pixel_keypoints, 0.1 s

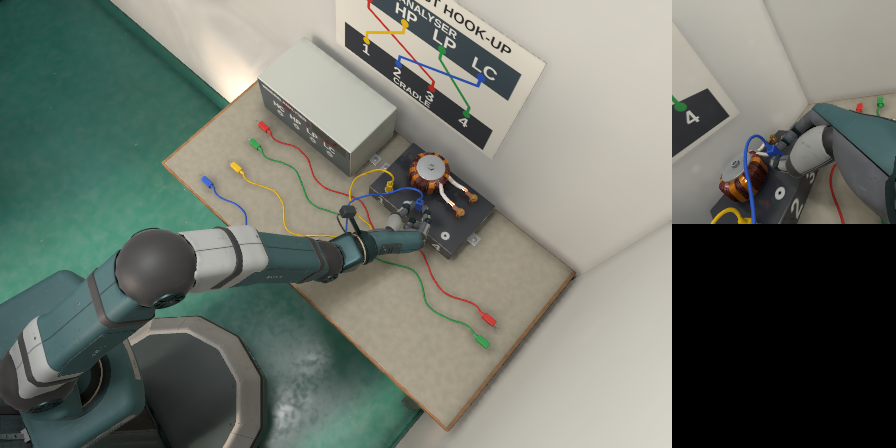R 166 -31 1060, 42 -66 62, 89 41 -17, 2, tips 14 34 125, 16 58 125, 7 44 68. Camera 1087, -2 -35 -94

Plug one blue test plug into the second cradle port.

R554529522570466520577471521t501504499i500496499m500500499
